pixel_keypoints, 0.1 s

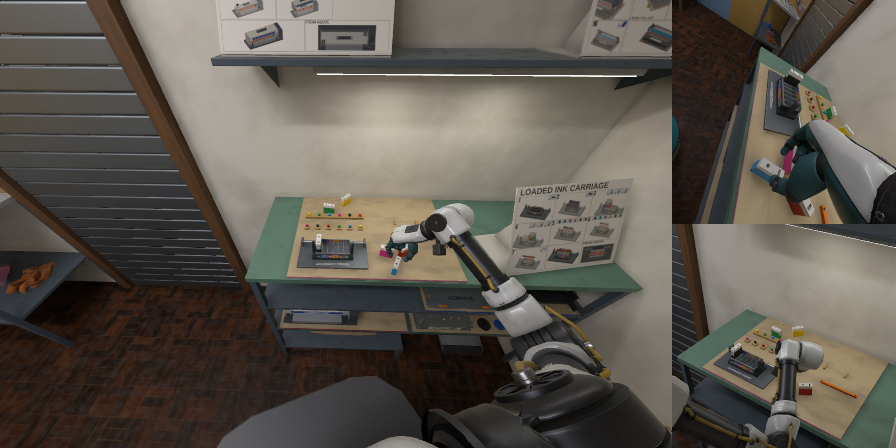R 204 105 731, 0 72 69, -91 -29 31, 19, tips 15 23 124, 16 71 125, 6 44 74, -10 40 66, -21 39 60. Base. Camera 665, 0 -72 -69

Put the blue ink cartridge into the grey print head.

R569508500568550498553542502t500498500i500501500m500500500r500500500l500500500 B500500500
